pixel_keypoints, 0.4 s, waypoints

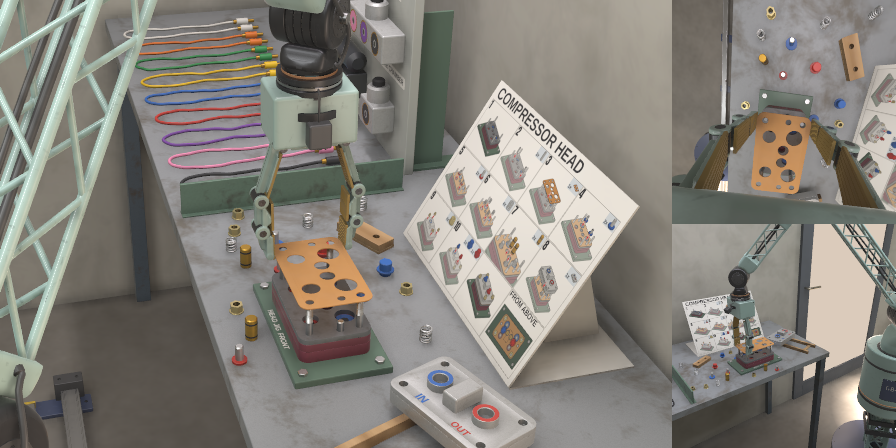R -42 19 1584, -2 87 49, 96 -12 26, 103. Base. Camera 930, 3 -86 -50

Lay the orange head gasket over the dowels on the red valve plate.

R471418505433535505507521503
